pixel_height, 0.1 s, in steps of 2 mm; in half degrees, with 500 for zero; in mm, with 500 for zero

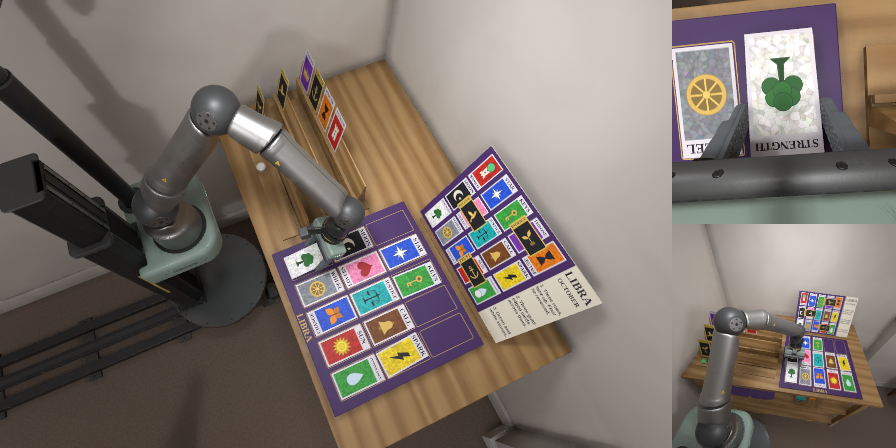R -62 1015 328, -40 90 -17, -40 0 92, 67. Camera 1860, 0 92 38, 100 0 0

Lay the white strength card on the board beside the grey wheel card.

R314254421500500500498
